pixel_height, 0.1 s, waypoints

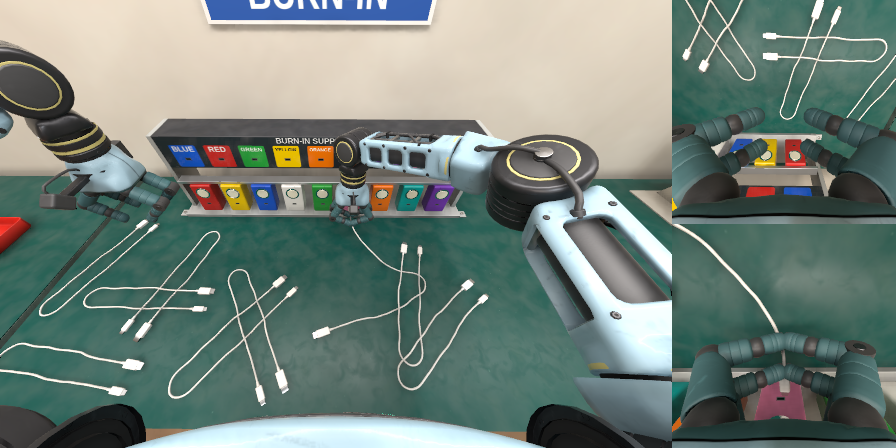R 41 480 402, 1 99 -12, -100 1 1, 0, tips 19 -4 108, 19 5 108, -19 6 109, -19 -5 109. L -344 309 276, 0 100 0, -100 0 0, 33, tips 19 25 110, 19 -25 110, -19 -25 110, -19 25 110. Base. Head 0 50. Camera 521, 0 77 64, 100 0 0

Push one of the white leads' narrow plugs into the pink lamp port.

R349222037501499500500t500514487i500480477m500479477r500520477 L148215213501500500499t500500500i500500500m500500500r500500500 B501499500 E500500
